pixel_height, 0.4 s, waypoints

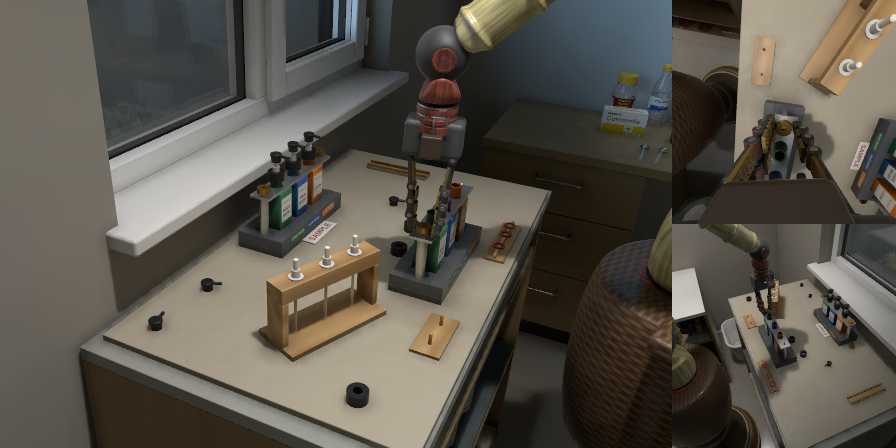R 168 495 964, 0 100 0, -97 0 25, 29. Base. Camera 655, 2 47 88, 100 -3 0

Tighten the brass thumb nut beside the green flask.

R424219161500440500485
